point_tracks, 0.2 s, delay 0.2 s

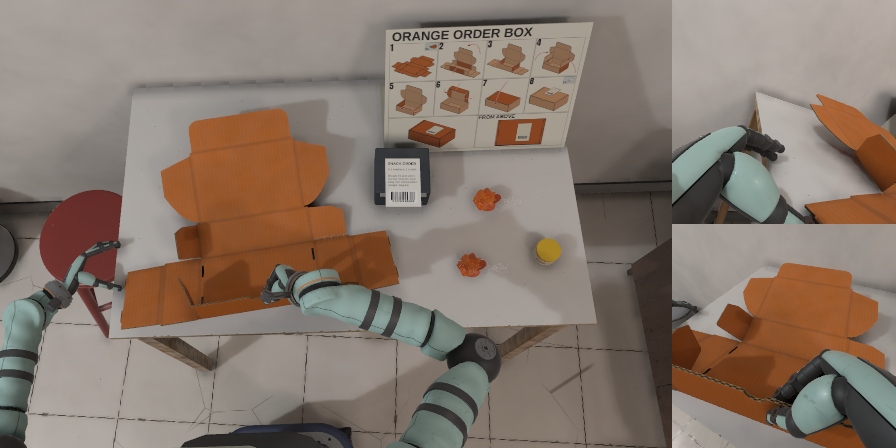R -136 142 1233, -53 58 62, -6 -75 66, 0, tips 11 31 104, 17 39 104, 4 43 105. L -481 92 1369, 92 -2 38, 16 93 -34, 81, tips 13 11 103, 18 -89 104, 3 -90 105. Base. Camera 1326, -3 -34 -94
0: (296.0, 262.2, 1.159)
1: (266.1, 299.3, 1.227)
2: (266.2, 290.9, 1.240)
3: (0.011, 0.031, 0.104)
4: (0.017, 0.039, 0.104)
5: (0.004, 0.043, 0.105)
10: (55.5, 267.6, 1.323)
11: (116.4, 287.0, 1.352)
12: (114.4, 243.4, 1.386)
13: (0.013, 0.011, 0.103)
14: (0.018, -0.089, 0.104)
15: (0.003, -0.090, 0.105)
base: (0.000, 0.000, 0.000)

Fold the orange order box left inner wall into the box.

0: (295.9, 262.1, 1.159)
1: (266.0, 299.4, 1.227)
2: (266.2, 290.8, 1.240)
3: (0.018, 0.064, 0.087)
4: (0.015, 0.021, 0.094)
5: (0.004, 0.033, 0.098)
10: (57.1, 268.5, 1.322)
11: (118.0, 287.9, 1.351)
12: (116.0, 244.3, 1.385)
13: (0.013, 0.010, 0.103)
